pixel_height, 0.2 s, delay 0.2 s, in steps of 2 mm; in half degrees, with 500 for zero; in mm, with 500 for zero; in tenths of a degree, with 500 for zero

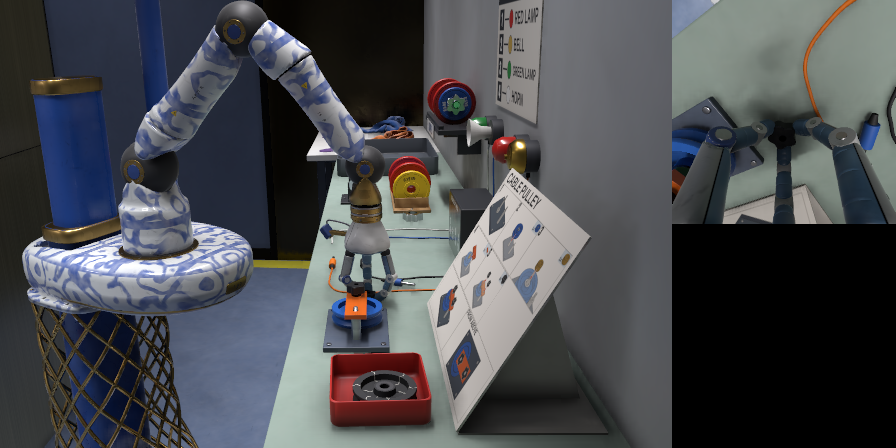R 48 475 1171, 0 100 0, 87 0 49, 25, tips 0 -20 146, 17 10 146, -19 11 146. Base. Camera 1345, -1 27 96, 100 3 0

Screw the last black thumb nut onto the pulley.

R367274453500500500485t500510495i487491494m513492494 B500500500
